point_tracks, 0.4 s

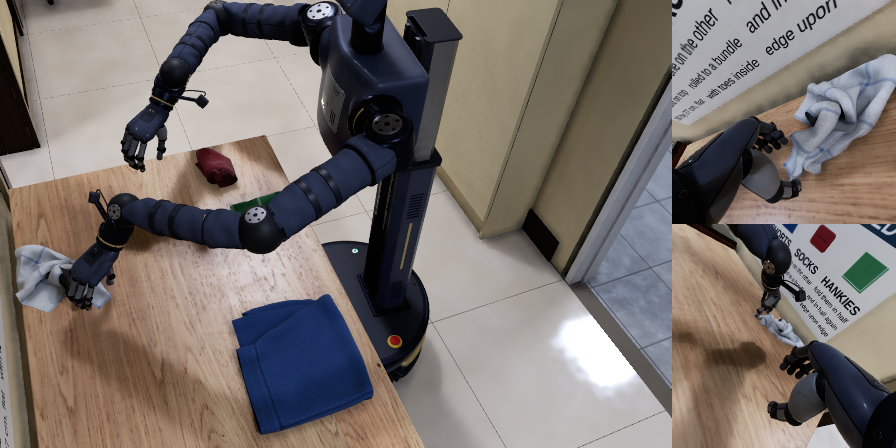R -457 -155 1604, -16 77 62, -51 48 -71, 50, tips 15 14 124, 21 79 125, 4 80 125, -13 79 122, -28 82 109. L -538 145 1455, -7 68 73, 71 -48 51, 56, tips 15 -11 124, 21 -82 125, 4 -82 126, -12 -83 121, -27 -85 110. Base. Camera 2046, 6 -67 -74
0: (148.1, 117.7, 1.530)
1: (159.2, 154.2, 1.629)
2: (138.8, 165.8, 1.580)
3: (0.015, 0.014, 0.124)
4: (0.021, 0.079, 0.125)
5: (0.004, 0.080, 0.125)
6: (-0.013, 0.079, 0.122)
7: (-0.028, 0.082, 0.109)
10: (82.5, 253.5, 1.367)
11: (109.1, 279.2, 1.475)
12: (78.3, 297.2, 1.436)
13: (0.015, -0.011, 0.124)
14: (0.021, -0.082, 0.125)
15: (0.004, -0.082, 0.126)
16: (-0.012, -0.083, 0.121)
17: (-0.027, -0.085, 0.110)
base: (0.000, 0.000, 0.000)

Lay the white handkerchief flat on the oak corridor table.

0: (148.2, 117.6, 1.530)
1: (159.3, 154.2, 1.629)
2: (138.9, 165.8, 1.580)
6: (-0.013, 0.080, 0.122)
10: (84.9, 259.7, 1.384)
11: (110.9, 284.7, 1.491)
12: (80.6, 302.6, 1.452)
14: (0.022, -0.083, 0.126)
